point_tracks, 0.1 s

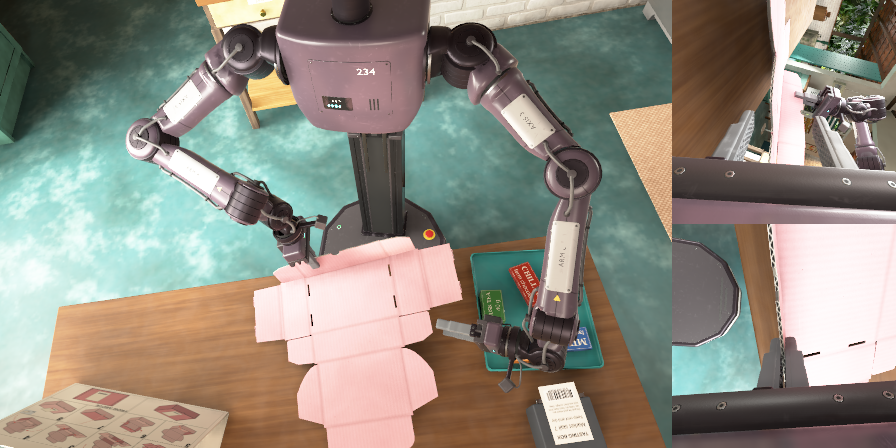R -54 96 1219, 40 58 71, 1 77 -64, 2. L 241 229 1074, -87 -12 47, -40 -39 -83, 60. Base. Camera 1207, -12 -47 -88
0: (291.2, 234.0, 1.134)
1: (313.5, 257.7, 1.226)
2: (313.3, 265.1, 1.212)
10: (501.3, 339.5, 1.017)
11: (440.8, 323.0, 1.041)
12: (448.6, 330.8, 1.107)
base: (0.000, 0.000, 0.000)

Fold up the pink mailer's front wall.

0: (290.3, 233.6, 1.133)
1: (313.2, 257.6, 1.224)
2: (313.0, 264.2, 1.211)
10: (500.4, 339.5, 1.021)
11: (440.2, 323.1, 1.044)
12: (447.9, 330.8, 1.111)
